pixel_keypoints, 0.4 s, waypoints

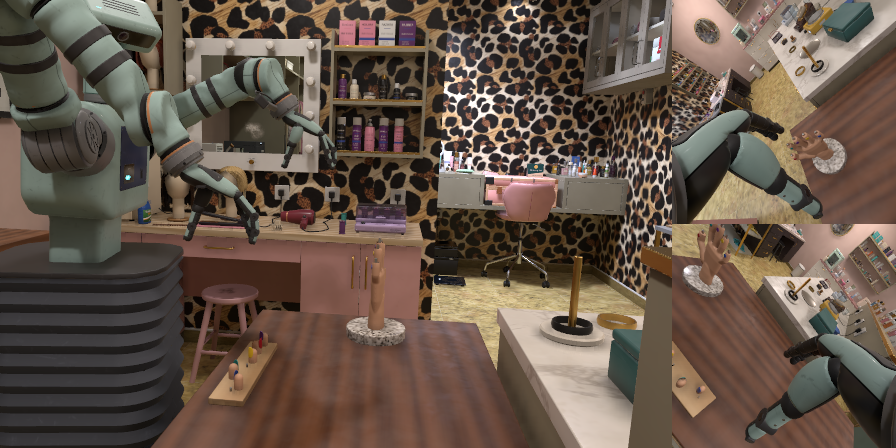R -181 18 836, -3 99 16, 100 2 7, 81, tips 13 -10 103, 18 89 104, 3 90 105. L -58 -126 1135, -3 99 16, -100 -2 -7, 81, tips 13 10 103, 18 -89 104, 3 -89 105. Base. Camera 443, 3 -99 -15

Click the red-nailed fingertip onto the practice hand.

R383401499 L473324500 B477401423
